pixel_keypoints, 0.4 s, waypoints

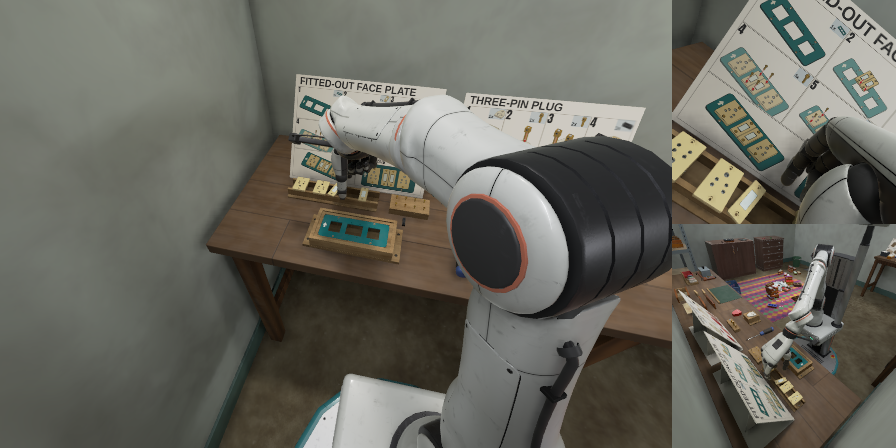R 29 -118 821, 0 65 76, 24 -73 64, 43, tips 22 22 177, 22 111 178, 9 62 106, -14 57 94, -30 55 85. Base. Camera 606, 0 -66 -75

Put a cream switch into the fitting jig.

R503375493498441495506421493t500500500i500500500m500500500r499500500l500500500 B500500500
